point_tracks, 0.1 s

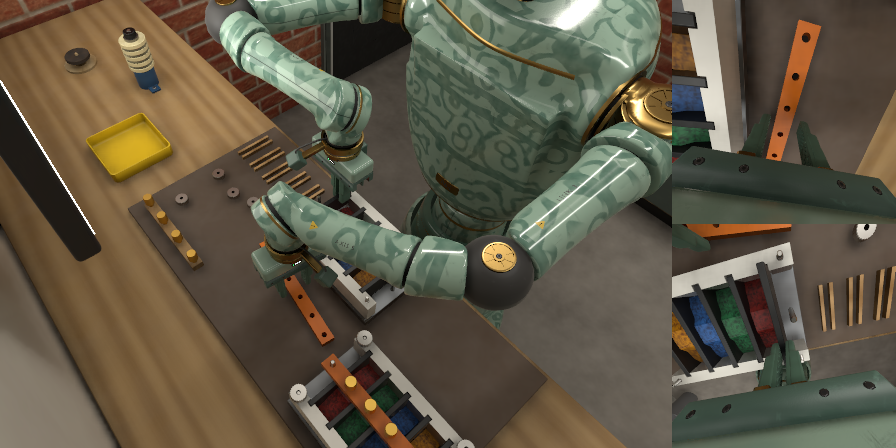R 10 -58 899, 0 57 82, -64 -63 44, 7. L -74 105 845, -1 57 82, -85 43 -31, 38. Base. Camera 1597, 1 -57 -82
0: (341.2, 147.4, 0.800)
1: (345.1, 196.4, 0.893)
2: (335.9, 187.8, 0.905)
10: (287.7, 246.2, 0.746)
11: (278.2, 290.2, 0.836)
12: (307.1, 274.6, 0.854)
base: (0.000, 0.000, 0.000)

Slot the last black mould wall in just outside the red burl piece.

0: (341.3, 153.6, 0.813)
1: (343.9, 200.3, 0.908)
2: (337.1, 193.9, 0.916)
10: (288.7, 250.2, 0.757)
11: (279.1, 293.2, 0.847)
12: (307.6, 277.8, 0.865)
